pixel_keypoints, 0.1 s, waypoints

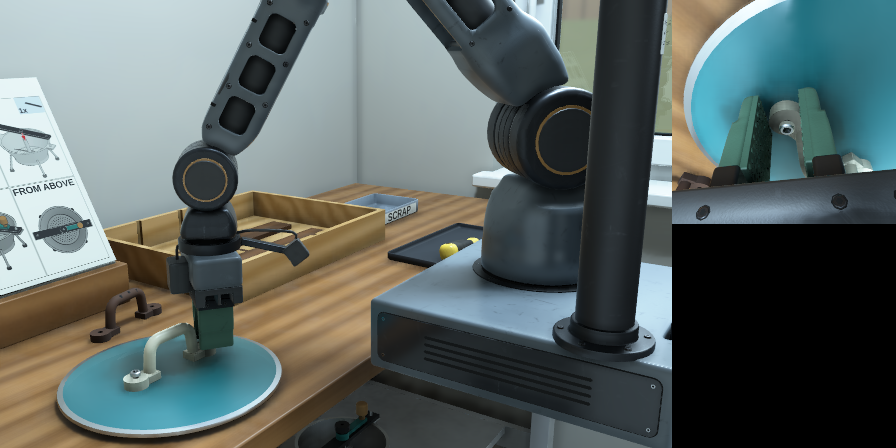R -144 127 815, -1 97 26, 35 24 -91, 23. Base. Camera 368, -1 -97 -25

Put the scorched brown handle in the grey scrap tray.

R372494495371624515383661474 B500500500
